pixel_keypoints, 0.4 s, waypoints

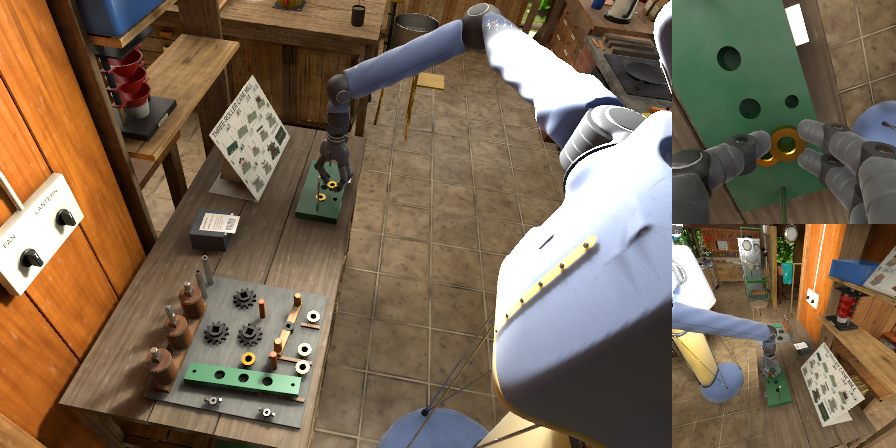R -14 -150 1548, -8 72 69, 85 41 -33, 24, tips 0 -23 176, 15 22 177, -15 24 178. Base. Camera 1116, 7 -68 -73

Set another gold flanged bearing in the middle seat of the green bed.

R490389525484427522490432526t500521492i500485495m500481494 B500501500
